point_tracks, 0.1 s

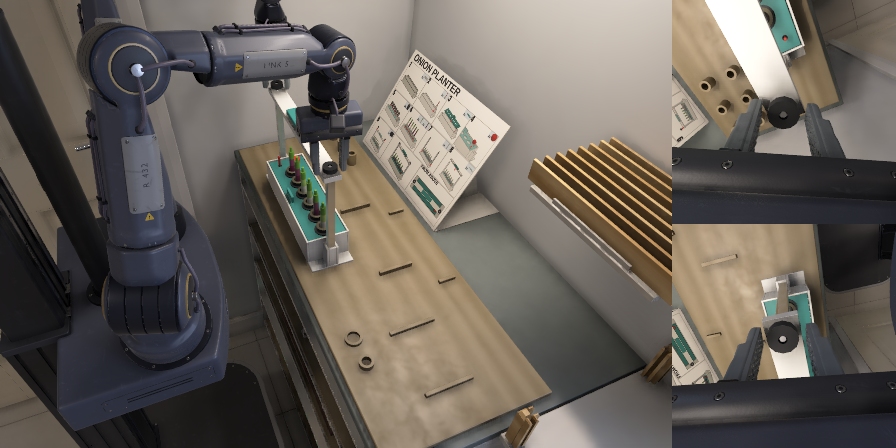R -12 -111 941, 0 73 69, -97 17 -18, 41. L -141 -335 1179, 0 73 68, -99 -8 9, 41. Base. Camera 854, 0 -73 -69
0: (328.0, 108.3, 0.859)
1: (344.0, 162.0, 0.947)
2: (312.8, 166.8, 0.936)
10: (271.0, 31.3, 1.097)
11: (262.8, 80.8, 1.182)
12: (288.1, 82.3, 1.176)
base: (0.000, 0.000, 0.000)

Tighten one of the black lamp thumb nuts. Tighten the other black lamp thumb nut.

0: (328.2, 108.0, 0.859)
1: (340.7, 158.0, 0.956)
2: (316.3, 170.8, 0.926)
10: (271.2, 31.2, 1.097)
11: (263.1, 83.6, 1.171)
12: (288.1, 79.3, 1.187)
